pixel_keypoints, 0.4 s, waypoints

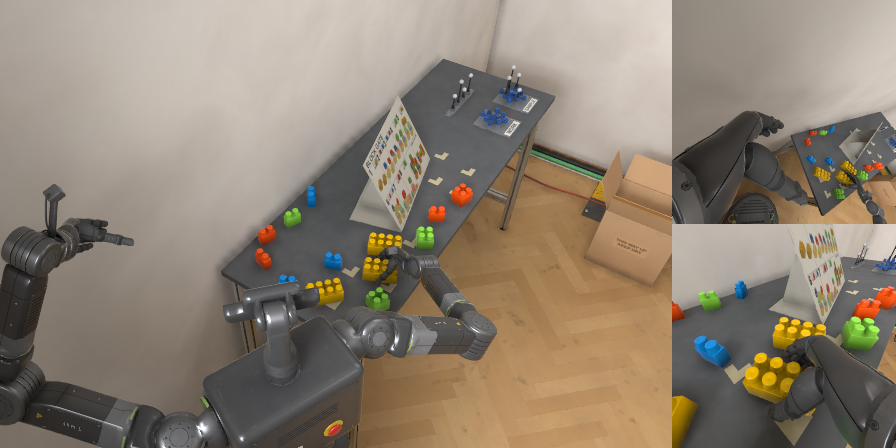R 144 142 1951, -59 50 64, 13 -72 69, 80, tips 15 -1 124, 21 94 125, 4 95 126, -12 94 122, -27 95 107. L -453 20 1232, 67 8 74, 70 26 -67, 96, tips 15 12 123, 21 -106 124, 4 -106 125, -13 -107 122, -28 -104 102. Base. Camera 1540, 0 -69 -72

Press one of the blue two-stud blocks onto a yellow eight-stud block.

R567523483541571480543533485t500499500i500500500m500500500r500500500l500501500 L220507500292525500267502500m500500500 B500500500
